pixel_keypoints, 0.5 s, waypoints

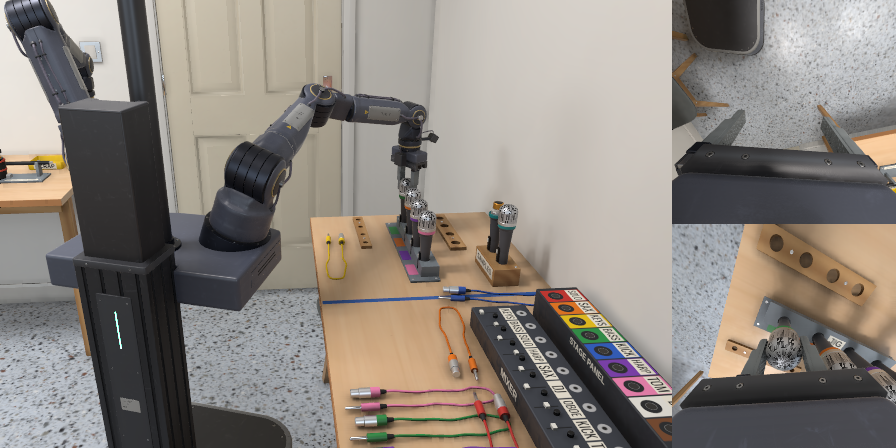R 216 -111 1797, -1 92 39, 58 33 -75, 45. L -717 -234 1725, 0 92 38, -97 -10 23, 110. Base. Camera 734, 0 -92 -38

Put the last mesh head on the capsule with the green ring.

R571387502564441499575449503 L248318500 B500500500
